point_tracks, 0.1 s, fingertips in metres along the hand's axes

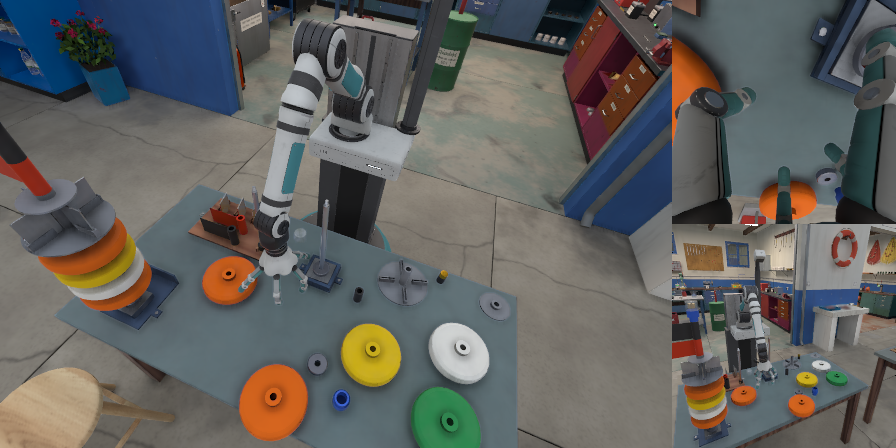R -163 178 948, -2 73 68, 58 56 -59, 110, tips 0 -63 147, 112 -37 129, 37 51 147, -37 51 147, -112 -36 129. Base. Camera 913, 8 -67 -74
0: (276.9, 255.5, 0.866)
1: (271.4, 267.8, 0.986)
2: (291.9, 296.8, 0.910)
3 thumb: (0.000, -0.063, 0.147)
4 index: (0.112, -0.037, 0.129)
5 middle: (0.037, 0.051, 0.147)
6 ring: (-0.037, 0.051, 0.147)
7 little: (-0.112, -0.036, 0.129)
base: (0.000, 0.000, 0.000)

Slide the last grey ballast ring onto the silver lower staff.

0: (281.4, 272.0, 0.834)
1: (275.3, 281.4, 0.956)
2: (295.3, 314.1, 0.878)
4 index: (0.112, -0.036, 0.130)
7 little: (-0.113, -0.036, 0.129)
